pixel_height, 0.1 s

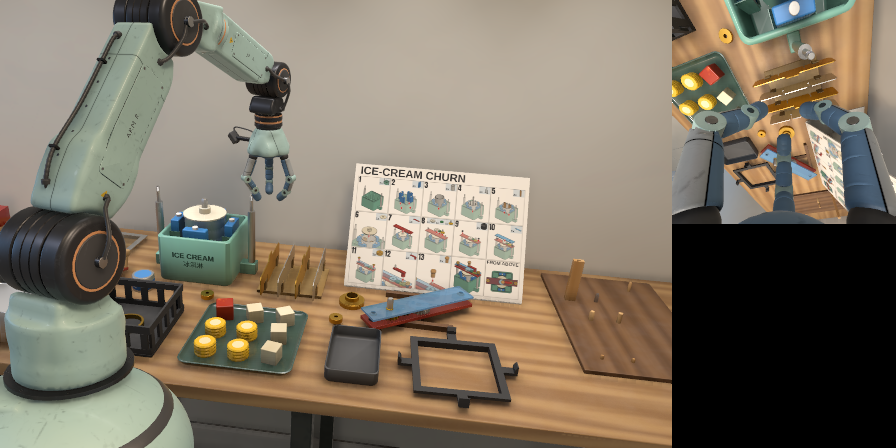R -127 447 1221, 1 100 0, 81 -1 58, 40, tips 0 -28 147, 24 14 147, -24 14 146. Base. Camera 679, 2 39 92, 100 -5 0

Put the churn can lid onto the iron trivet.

R247184241500472501501t500500500i501499499m500500500 B500500500
